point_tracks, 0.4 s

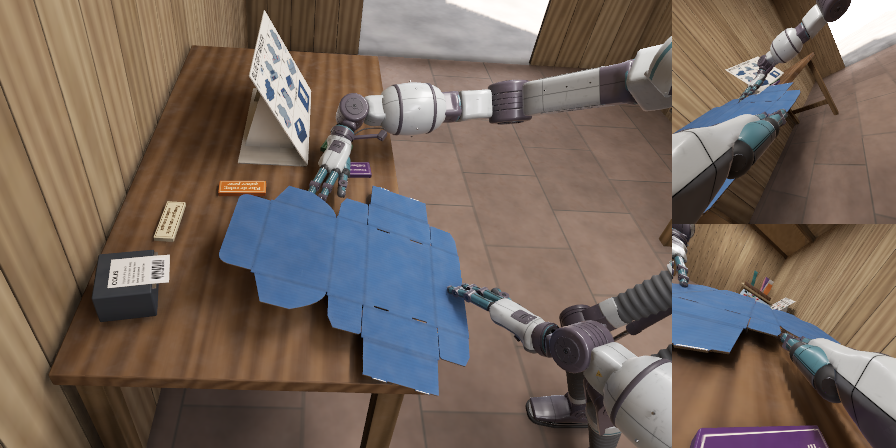R -21 -63 1439, -20 91 36, -34 28 -90, 35, tips 72 128 92, 38 177 119, 7 190 126. L 340 252 1187, -22 58 79, 56 73 -38, 35, tips 72 -128 92, 38 -177 120, 6 -190 125. Base. Camera 1673, 7 -74 -67
0: (336.2, 156.6, 1.396)
1: (330.6, 197.0, 1.464)
2: (323.3, 202.1, 1.415)
3: (0.072, 0.128, 0.092)
4: (0.038, 0.177, 0.119)
5: (0.007, 0.190, 0.126)
10: (515.9, 313.3, 1.093)
11: (498.2, 347.9, 1.177)
12: (481.4, 327.5, 1.198)
13: (0.072, -0.128, 0.092)
14: (0.038, -0.177, 0.120)
15: (0.006, -0.190, 0.125)
base: (0.000, 0.000, 0.000)

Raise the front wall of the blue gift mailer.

0: (327.0, 170.3, 1.374)
1: (320.7, 212.5, 1.434)
2: (314.3, 216.9, 1.382)
4: (0.038, 0.178, 0.119)
5: (0.006, 0.189, 0.126)
10: (516.2, 311.9, 1.091)
11: (498.5, 346.7, 1.175)
12: (481.9, 326.6, 1.196)
14: (0.037, -0.177, 0.120)
15: (0.007, -0.188, 0.127)
